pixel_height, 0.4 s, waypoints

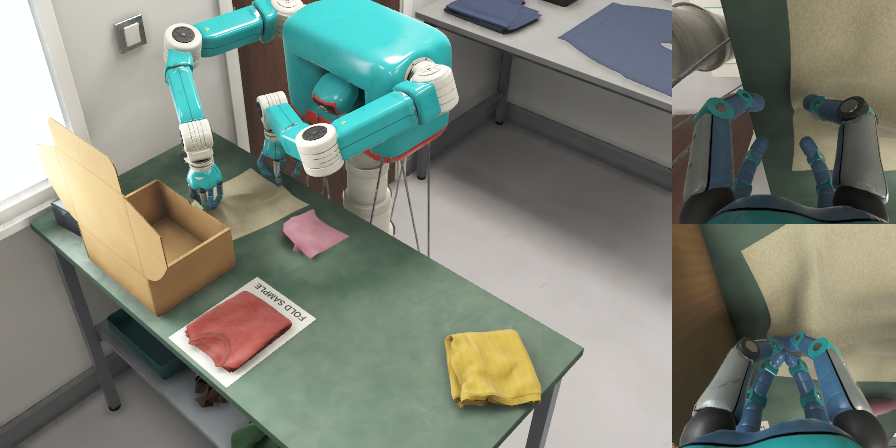R -356 1200 1509, 1 100 2, 100 -1 -7, 0, tips 0 -8 124, 8 0 123, 0 6 123, -5 0 121. L -183 1215 1657, 2 100 2, -6 2 -100, 53, tips 0 33 123, 33 0 123, 0 -33 123, -33 0 123. Base. Camera 1257, -2 64 76, 100 3 0

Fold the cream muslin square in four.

R209204057t500533470i460500457m500460455r537500461 L280174039501500499499t500500500i500500500m500500500r499500501 B500500500
